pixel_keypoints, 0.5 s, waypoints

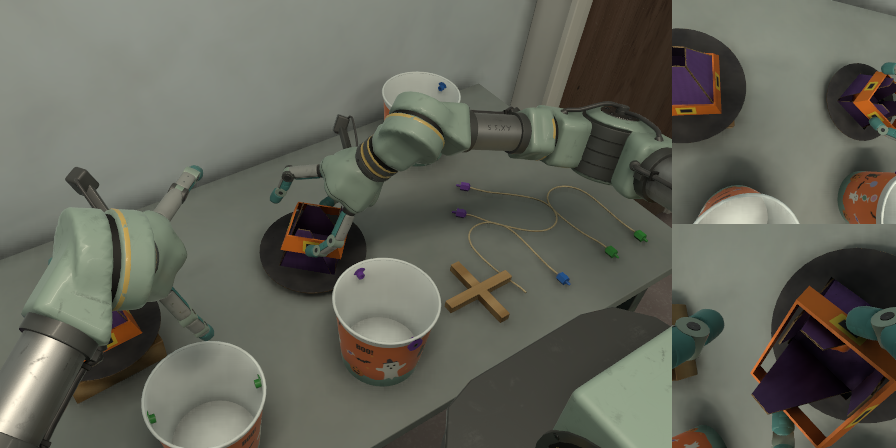R -44 -12 973, -61 45 65, 77 54 34, 91, tips 0 -52 147, 47 26 147, -47 26 147. L -206 37 747, -10 4 99, 43 -90 8, 142, tips 0 104 131, 90 -52 133, -90 -52 133. Base. Camera 1594, 2 -70 -72

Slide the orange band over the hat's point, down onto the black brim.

R519437526441467524496525520t500500500i498500500m502500500 L298549500351452500287643500i500501500m500500500 B500500500
